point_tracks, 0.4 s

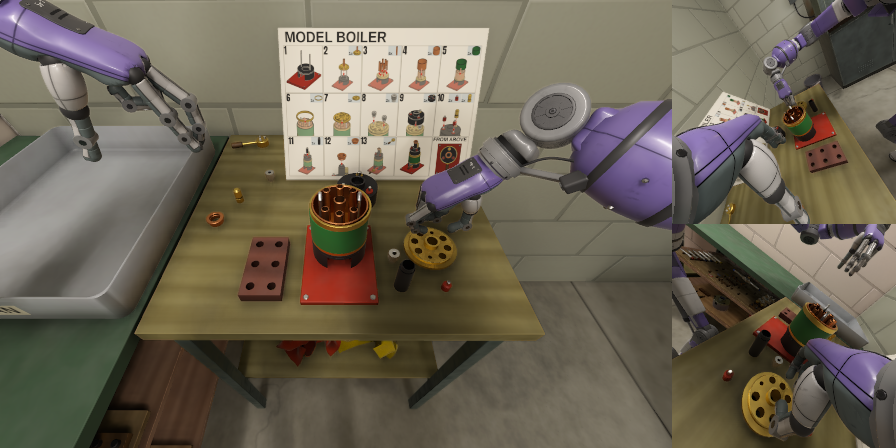R 172 15 476, 0 67 74, -100 5 -5, 20, tips 16 22 106, 17 72 108, 6 44 75, -10 40 66. L -224 -94 323, 0 67 75, -97 19 -17, 96, tips 15 10 124, 24 -102 126, 6 -104 126, -10 -40 66. Base. Head 0 48. Camera 411, 0 -67 -74
0: (457.4, 176.1, 0.387)
1: (446.0, 231.0, 0.477)
2: (423.1, 232.3, 0.475)
3: (0.016, 0.022, 0.106)
4: (0.017, 0.072, 0.108)
5: (0.006, 0.044, 0.075)
6: (-0.010, 0.040, 0.066)
10: (71.1, 18.5, 0.234)
11: (88.6, 150.5, 0.313)
12: (196.0, 136.5, 0.333)
13: (0.015, 0.010, 0.124)
14: (0.024, -0.102, 0.126)
15: (0.006, -0.104, 0.126)
16: (-0.010, -0.040, 0.066)
base: (0.000, 0.000, 0.000)
head: (-0.001, 0.838)

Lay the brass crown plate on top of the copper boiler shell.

0: (453.1, 186.7, 0.401)
1: (443.0, 238.1, 0.491)
2: (420.4, 239.4, 0.489)
3: (0.016, 0.022, 0.107)
5: (0.006, 0.044, 0.074)
6: (-0.010, 0.041, 0.066)
10: (71.1, 18.6, 0.234)
11: (88.6, 150.5, 0.313)
12: (196.0, 136.5, 0.333)
14: (0.024, -0.103, 0.126)
16: (-0.010, -0.040, 0.065)
